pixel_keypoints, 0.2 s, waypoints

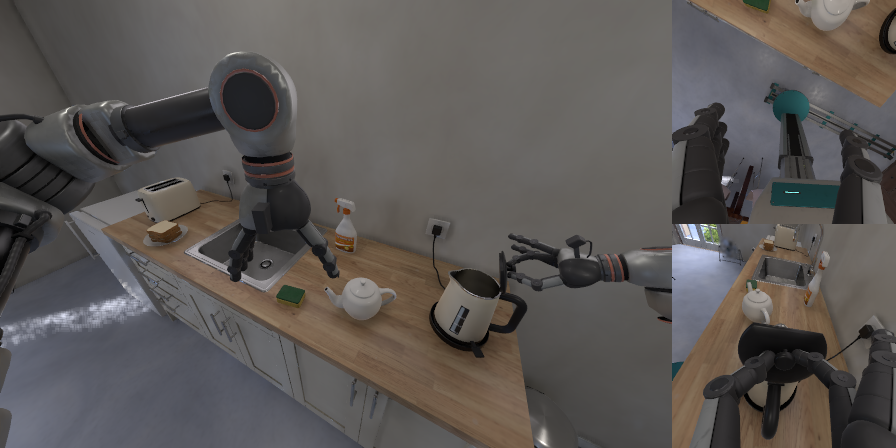R 468 118 587, -75 15 65, 40 -68 61, 17, tips 0 -19 144, 23 96 135, 0 16 146, -23 96 135. L -80 67 358, 0 84 54, 99 5 -8, 126, tips 0 76 145, 23 -74 147, 0 -74 147, -23 -74 147. Camera 1623, 0 -84 -54

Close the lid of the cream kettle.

R732555516670568521668559506t500503499i500495504m500494498r500495504 L438460500
